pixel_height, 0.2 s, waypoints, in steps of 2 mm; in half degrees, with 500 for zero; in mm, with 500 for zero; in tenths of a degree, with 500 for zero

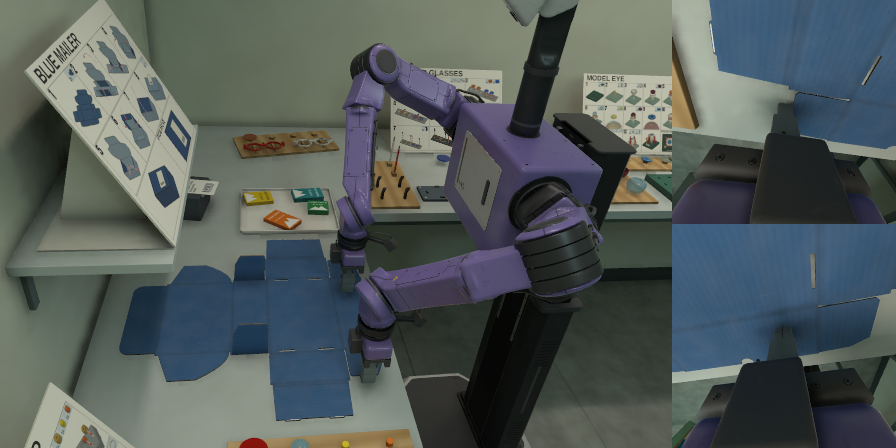R 88 827 1005, -1 100 -1, -13 1 99, 0. L 126 829 737, 0 100 0, -13 0 99, 0. Base. Camera 1661, 4 54 84, 100 -8 0

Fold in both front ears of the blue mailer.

R346287414500500500505 L366372418503500489500 B500500500
